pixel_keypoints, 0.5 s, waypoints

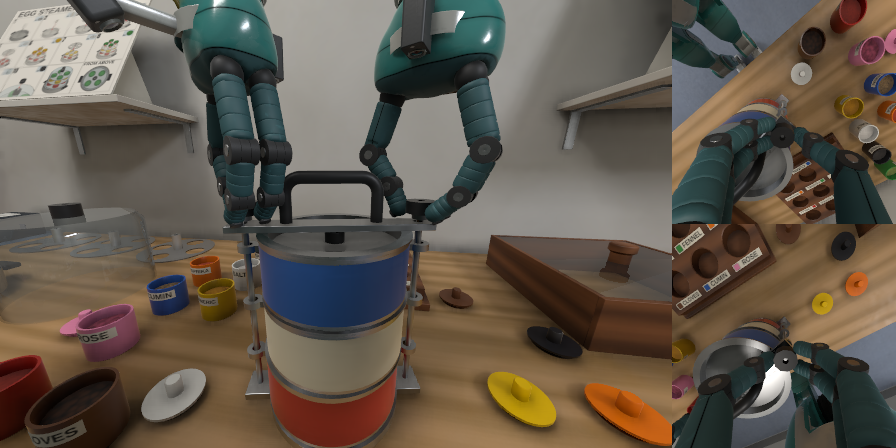R 74 -21 198, 0 97 24, 81 14 -57, 18, tips 0 -18 146, 12 18 147, -12 17 147. L -82 -19 193, -2 97 24, -65 -20 73, 18, tips 0 18 147, 12 -17 147, -12 -18 147. Base. Head 9 14. Camera 229, 0 -97 -25

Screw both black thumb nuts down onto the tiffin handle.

R598232508581462502588467512t500512495i500491497m500491497 L395222497416463476400468521t500486494i500510496m500509496 B500500500 E500500
